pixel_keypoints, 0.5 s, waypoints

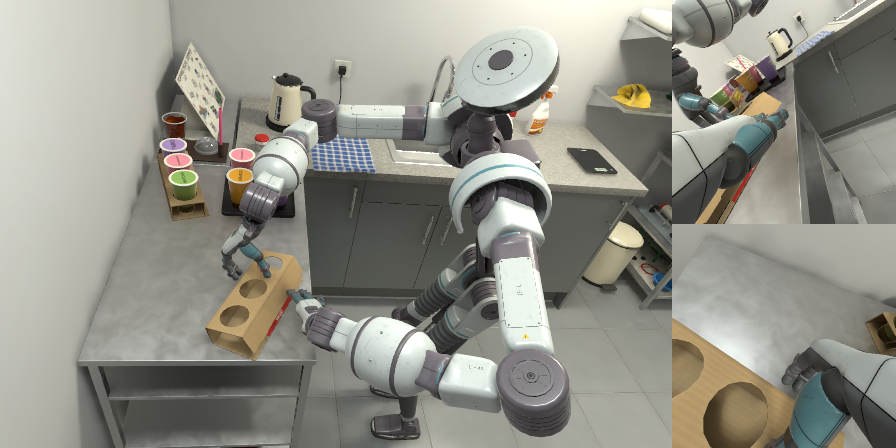R -249 142 1372, 28 82 50, -91 6 41, 85, tips 21 5 153, 30 111 155, 6 111 154. L -80 304 1304, -19 68 71, 35 72 -60, 35, tips 73 -128 92, 38 -177 119, 6 -189 126. Base. Camera 1978, 14 -76 -63

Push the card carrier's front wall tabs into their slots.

R399524501431572501399573503t500500499i500500500m500500500 L469627510466676509459651509t499500500i500501500m500500501 B500500500
